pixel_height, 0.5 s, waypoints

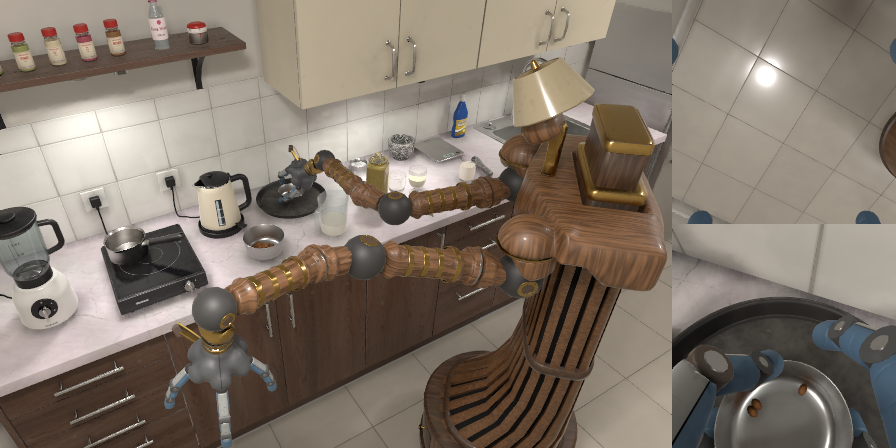R -234 1096 1844, -61 62 49, 79 55 28, 72, tips 0 -14 179, 44 0 186, 5 78 186, -77 -6 185. L -272 948 693, -12 99 7, -25 -10 96, 195, tips 0 110 179, 110 0 179, 0 -110 179, -110 0 179. Camera 1174, -1 58 81, 100 2 0

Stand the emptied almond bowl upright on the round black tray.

R285182074500500500485i500500500m491488500r511509500 L221392226
